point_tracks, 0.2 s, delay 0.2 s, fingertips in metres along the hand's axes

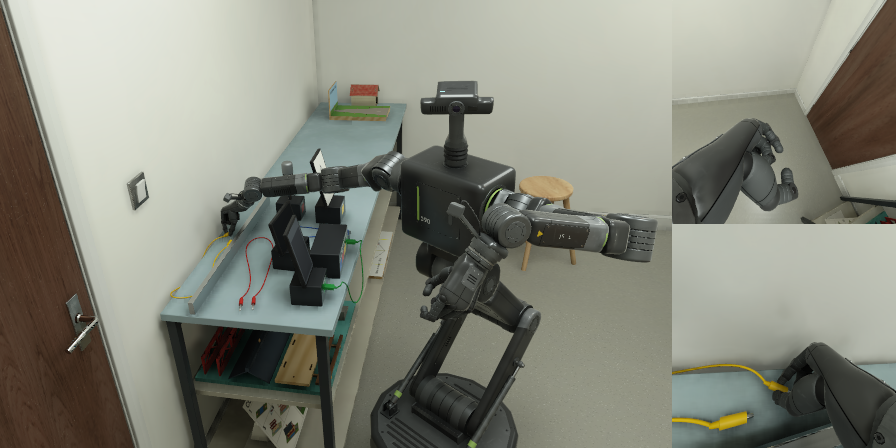R -412 29 2223, -13 95 30, -74 -29 61, 2, tips 15 34 125, 16 57 126, 7 44 68, -9 41 60, -21 41 54. L 170 157 1145, -57 45 69, 24 -71 66, 14, tips 17 -27 106, 17 -67 107, 6 -44 74, -10 -41 67, -22 -39 60. Base. Camera 1078, -5 -88 -47
0: (229.6, 200.6, 2.188)
1: (229.1, 231.5, 2.217)
2: (225.5, 229.8, 2.230)
3 thumb: (0.015, 0.034, 0.125)
4 index: (0.016, 0.057, 0.126)
5 middle: (0.007, 0.044, 0.068)
6 ring: (-0.009, 0.041, 0.060)
7 little: (-0.021, 0.041, 0.054)
10: (465.3, 279.2, 1.062)
11: (422.6, 295.8, 1.156)
12: (420.2, 309.4, 1.134)
13 thumb: (0.017, -0.027, 0.106)
14 index: (0.017, -0.067, 0.107)
15 middle: (0.006, -0.044, 0.074)
16 ring: (-0.010, -0.041, 0.067)
17 little: (-0.022, -0.039, 0.060)
base: (0.000, 0.000, 0.000)

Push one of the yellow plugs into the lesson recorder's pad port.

0: (230.2, 200.2, 2.189)
1: (229.3, 231.0, 2.219)
2: (226.2, 229.3, 2.232)
3 thumb: (0.016, 0.039, 0.124)
4 index: (0.017, 0.052, 0.125)
6 ring: (-0.010, 0.041, 0.060)
10: (465.3, 279.3, 1.062)
11: (422.6, 295.8, 1.156)
12: (420.2, 309.5, 1.134)
15 middle: (0.006, -0.043, 0.074)
17 little: (-0.021, -0.039, 0.060)
